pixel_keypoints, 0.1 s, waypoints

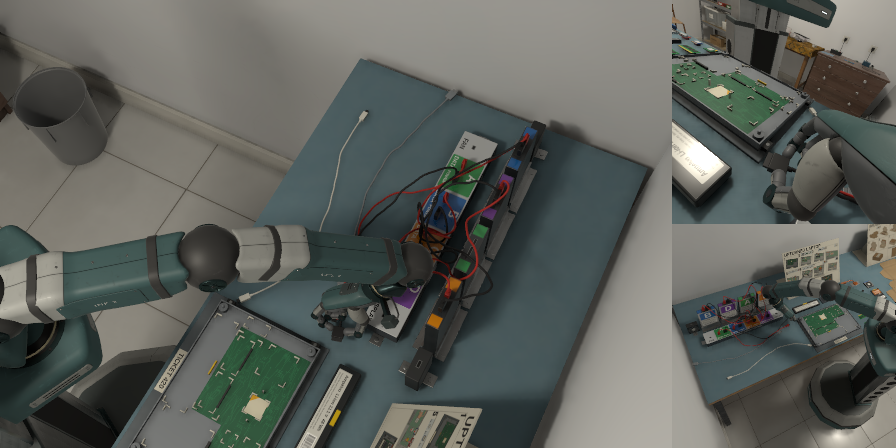R 5 206 1463, -6 75 66, -95 -25 20, 10, tips 18 29 107, 18 63 108, 6 45 63. Base. Camera 1431, -7 -44 -89

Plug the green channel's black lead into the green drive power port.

R494521419496599424485594423t500507496i502491496m500500500 B500500500
